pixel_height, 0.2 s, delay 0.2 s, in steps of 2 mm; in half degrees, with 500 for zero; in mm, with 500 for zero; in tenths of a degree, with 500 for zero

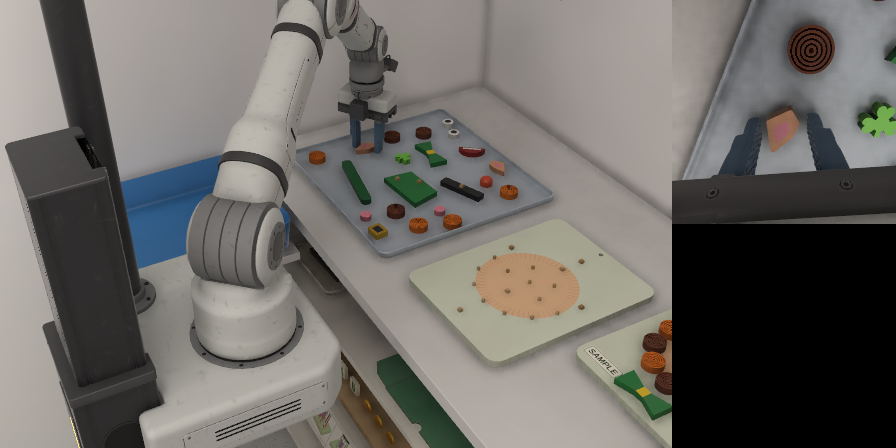R 37 948 1607, 0 100 0, 87 0 -50, 40. Base. Camera 1808, -2 58 81, 100 3 0

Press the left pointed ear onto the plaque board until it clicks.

R367143429500500500460 B500500500
